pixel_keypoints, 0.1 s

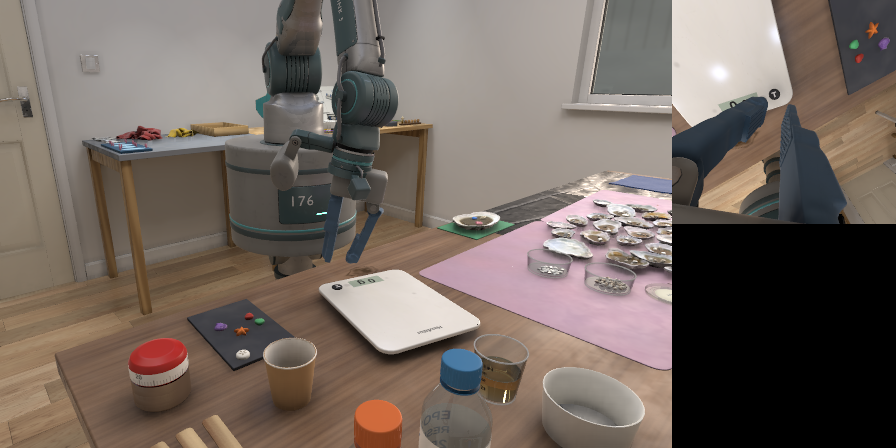R -5 48 736, -19 93 30, -98 -21 4, 22. Base. Camera 346, 0 -95 -31

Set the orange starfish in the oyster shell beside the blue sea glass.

R476455422475570429452557445 B500500500
